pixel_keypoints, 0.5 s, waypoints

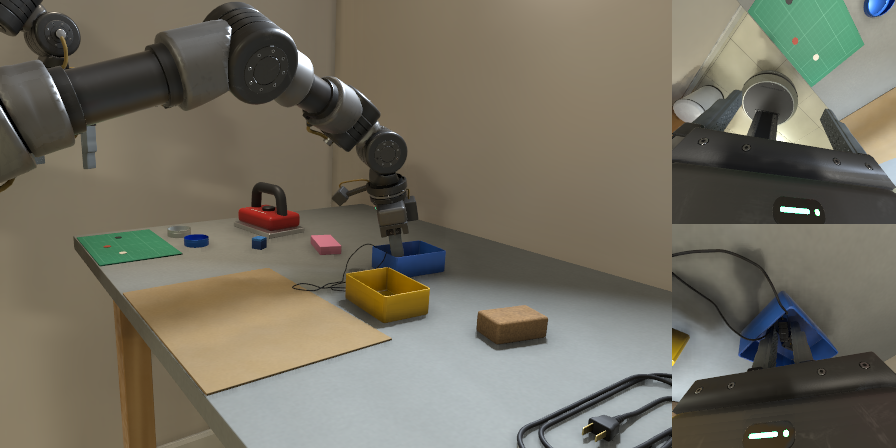R 113 65 972, 18 91 37, 2 -38 92, 20. L -483 -114 952, -3 97 23, 93 11 -35, 110. Camera 1153, 3 -97 -23

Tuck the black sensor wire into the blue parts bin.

R543398466548503467556491464 L222299500
